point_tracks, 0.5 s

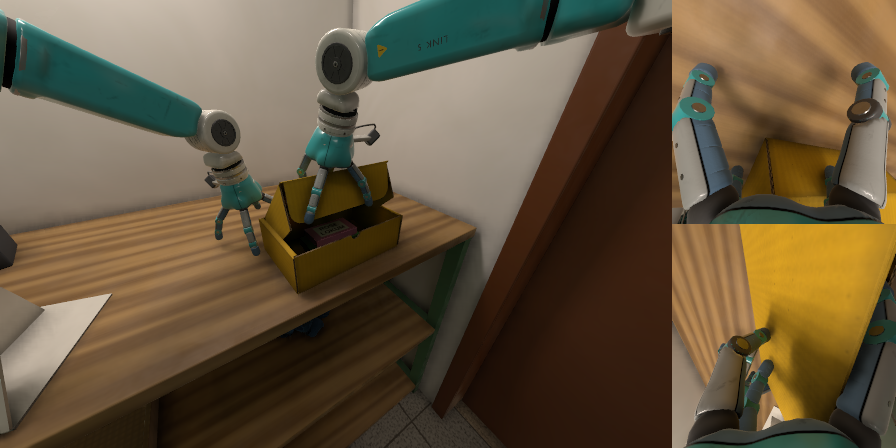R -27 -63 440, -20 69 69, -21 66 -72, 108, tips 0 -28 128, 92 0 111, 0 93 111, -26 0 126. L -179 8 512, 14 77 63, -25 -59 77, 126, tips 0 85 116, 84 0 116, 0 -85 116, -84 0 116. Base. Head -2 29. Camera 1147, 0 -87 -49
0: (333.7, 131.5, 0.358)
1: (328.9, 174.7, 0.487)
2: (312.3, 211.3, 0.394)
3: (0.000, -0.028, 0.128)
4: (0.092, 0.000, 0.111)
5: (0.000, 0.093, 0.111)
6: (-0.026, 0.000, 0.126)
10: (234.5, 180.1, 0.437)
11: (257.3, 209.4, 0.568)
12: (256.1, 248.1, 0.455)
13: (0.000, 0.085, 0.116)
14: (0.084, 0.000, 0.116)
15: (0.000, -0.085, 0.116)
16: (-0.084, 0.000, 0.116)
base: (0.000, 0.000, 0.000)
head: (-0.029, 0.515)

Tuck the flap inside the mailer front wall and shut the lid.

0: (331.6, 135.0, 0.361)
1: (328.9, 182.1, 0.482)
2: (314.7, 212.8, 0.397)
3: (0.000, -0.005, 0.120)
4: (0.090, 0.000, 0.111)
5: (0.000, 0.092, 0.111)
6: (-0.018, 0.000, 0.124)
10: (234.5, 180.3, 0.437)
11: (257.3, 209.5, 0.569)
12: (256.1, 248.1, 0.456)
16: (-0.085, 0.000, 0.115)
head: (-0.026, 0.514)
